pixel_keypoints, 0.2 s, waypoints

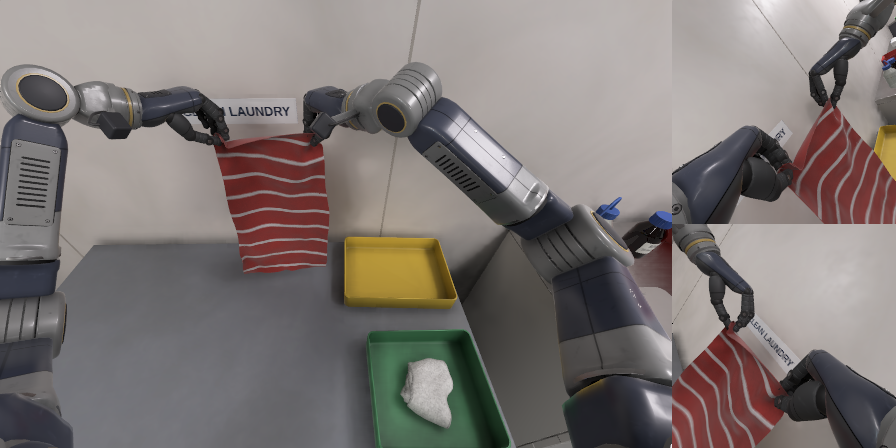R -47 -171 535, -31 35 89, -54 -83 14, 0, tips 13 40 125, 21 51 126, 4 51 126, -13 47 122, -27 49 109. L -231 -168 531, 33 37 87, -58 81 -12, 0, tips 16 -43 122, 21 -58 125, 4 -57 124, -13 -54 122, -28 -56 110. Base. Head 0 44. Camera 706, 0 -72 -70

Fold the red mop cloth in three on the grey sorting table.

R492299500t503519493i499489495m501494497r500500500l499500500 L329299500379377500385365500t501492497i500507497m500502499r500500500l500500500
